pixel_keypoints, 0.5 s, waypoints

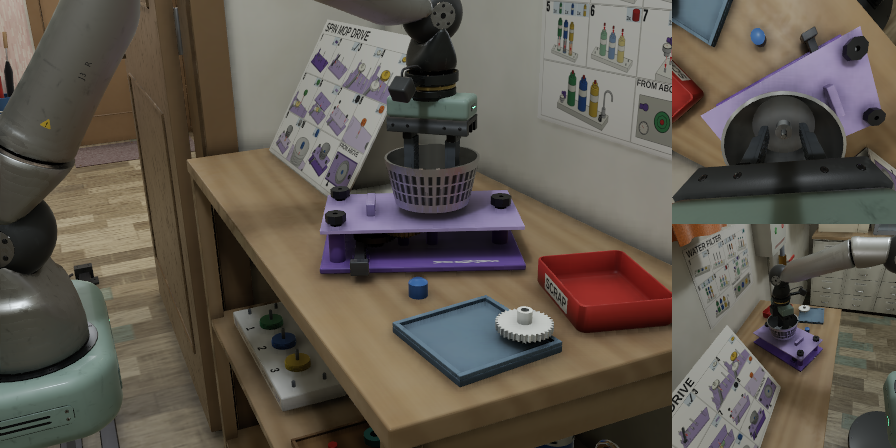R 131 -57 1012, 5 93 36, -90 -12 43, 42. Base. Camera 1214, -5 -93 -35

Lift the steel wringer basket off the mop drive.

R594313502602445511587442494 B500500500
